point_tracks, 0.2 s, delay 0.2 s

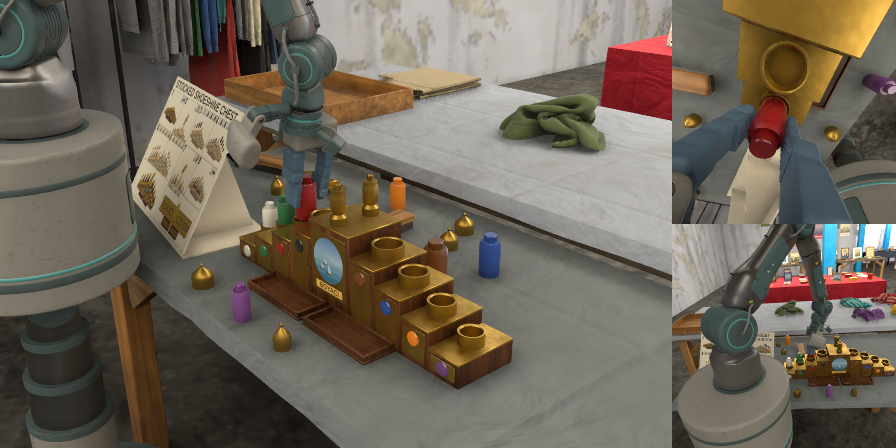R -70 -45 1349, -10 85 52, -80 24 -55, 36. Base. Camera 1340, -3 -92 -38
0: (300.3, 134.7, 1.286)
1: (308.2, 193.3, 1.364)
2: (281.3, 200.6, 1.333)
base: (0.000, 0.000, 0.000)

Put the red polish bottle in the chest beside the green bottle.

0: (300.7, 146.7, 1.294)
1: (306.2, 205.0, 1.370)
2: (284.0, 211.2, 1.344)
